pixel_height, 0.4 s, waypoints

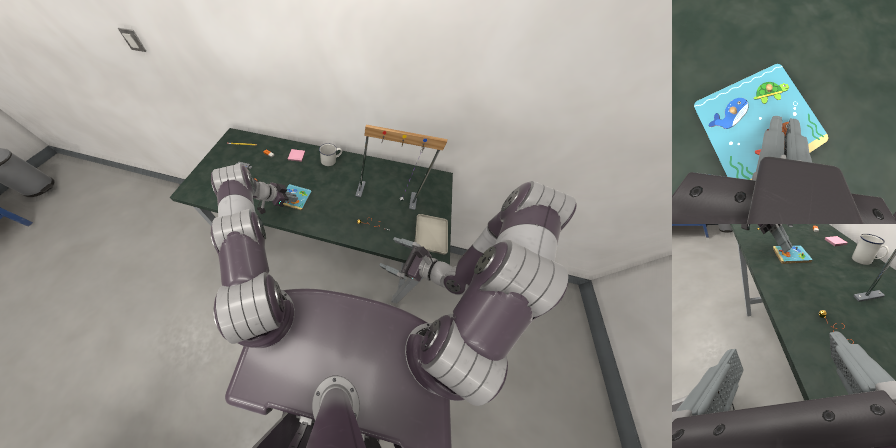R 193 722 320, -67 48 57, 51 -27 82, 94. L -194 815 637, 57 73 38, 52 3 -85, 7. Camera 849, 0 85 52, 100 0 0

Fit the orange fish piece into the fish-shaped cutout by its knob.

R390253127500500500500 L292197033500500494493
